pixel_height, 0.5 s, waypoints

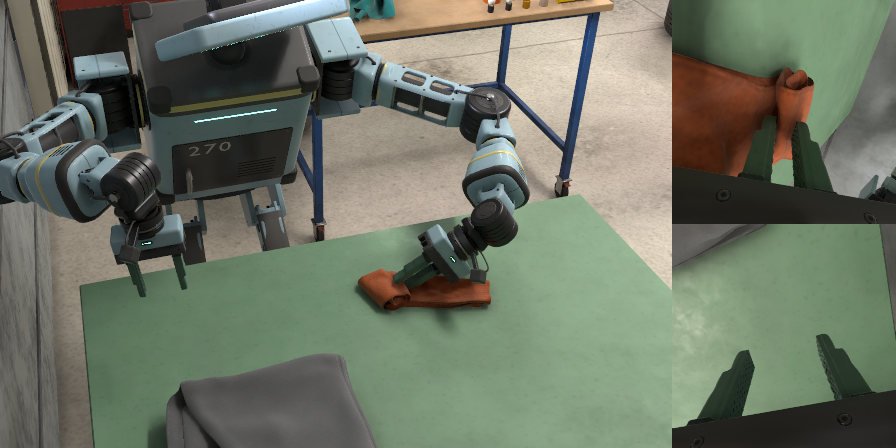R -292 917 1091, 11 99 1, -98 11 -15, 58. L 128 1058 1267, -81 56 -16, -55 -83 -9, 16. Base. Camera 1091, 0 59 81, 100 0 0

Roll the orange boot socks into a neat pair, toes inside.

R161284174 L406278039501500497512
